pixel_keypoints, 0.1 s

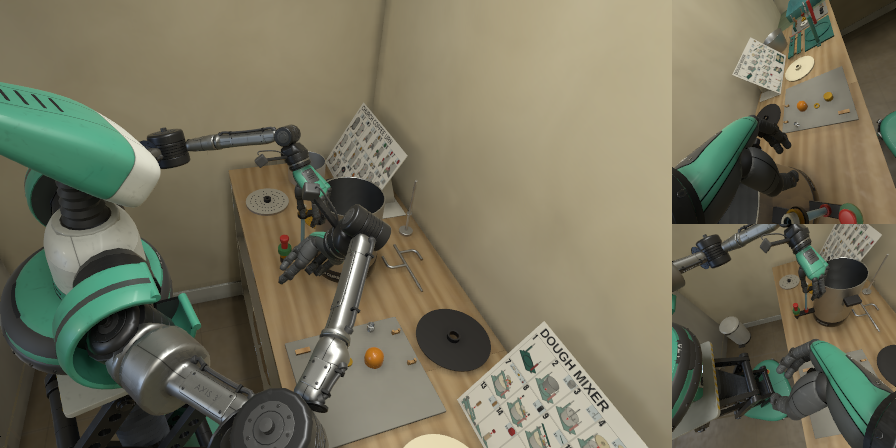R -94 93 854, -71 65 26, 8 -29 95, 29, tips 15 25 124, 24 69 125, 6 69 125, -10 40 66, -21 39 60. L -72 -18 1194, -6 76 64, -71 -49 51, 33, tips 15 -23 125, 24 -71 126, 6 -71 126, -10 -40 66, -22 -39 59. Base. Camera 1034, 6 -77 -64

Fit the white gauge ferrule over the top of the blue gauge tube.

R494510500448579497452562503t500499500i500500500m500500500r500500500 L470405519463456515475467520t500499500m500500500r500500500l501500499 B500500500
